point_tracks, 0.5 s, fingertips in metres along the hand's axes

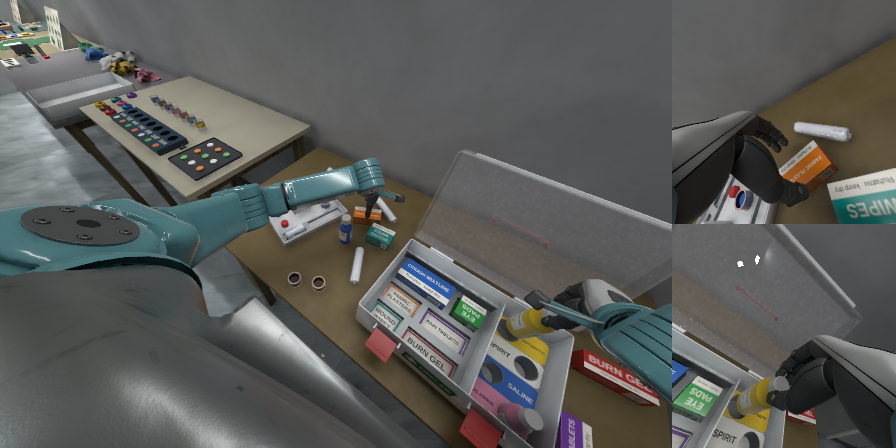R 379 157 387, 8 57 82, 78 -55 30, 20, tips 16 30 125, 21 66 125, 4 65 125. L 107 -58 726, 0 64 77, -19 75 -63, 61, tips 15 -8 124, 21 -85 125, 4 -85 125. Base. Camera 592, 0 -64 -77
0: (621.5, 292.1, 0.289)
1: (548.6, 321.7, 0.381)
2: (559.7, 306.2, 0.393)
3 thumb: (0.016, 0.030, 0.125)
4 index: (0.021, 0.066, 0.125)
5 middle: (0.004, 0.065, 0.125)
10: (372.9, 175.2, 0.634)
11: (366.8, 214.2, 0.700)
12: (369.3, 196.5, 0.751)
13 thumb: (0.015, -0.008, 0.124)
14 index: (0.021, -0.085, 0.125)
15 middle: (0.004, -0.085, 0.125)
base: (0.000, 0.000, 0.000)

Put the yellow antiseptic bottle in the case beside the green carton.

0: (613.1, 292.4, 0.297)
1: (545.7, 318.4, 0.391)
2: (552.6, 308.8, 0.399)
3 thumb: (0.015, 0.041, 0.122)
4 index: (0.021, 0.061, 0.124)
5 middle: (0.004, 0.060, 0.123)
10: (372.9, 175.2, 0.634)
11: (366.7, 214.3, 0.700)
12: (369.3, 196.4, 0.752)
